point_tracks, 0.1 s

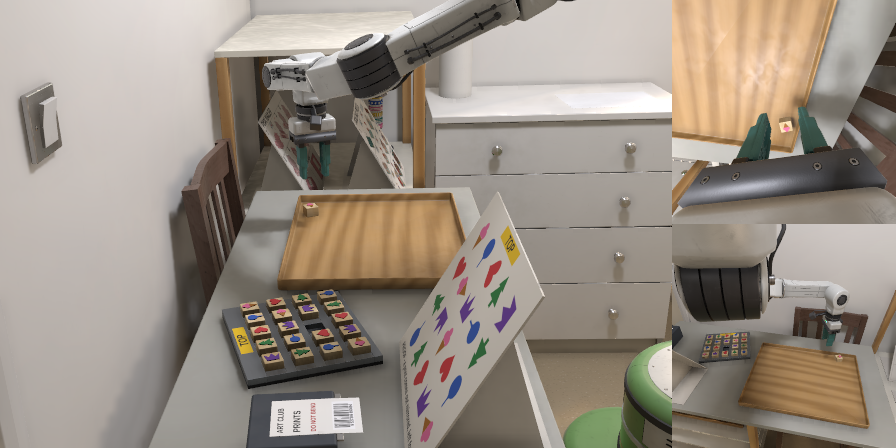R -49 -118 1779, 4 93 36, -95 15 -28, 40. Base. Camera 660, -3 -93 -36
0: (310.7, 117.8, 1.736)
1: (326.0, 168.7, 1.788)
2: (300.4, 172.1, 1.771)
base: (0.000, 0.000, 0.000)

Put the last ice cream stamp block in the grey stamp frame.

0: (309.0, 123.2, 1.789)
1: (323.7, 172.4, 1.841)
2: (298.9, 175.8, 1.824)
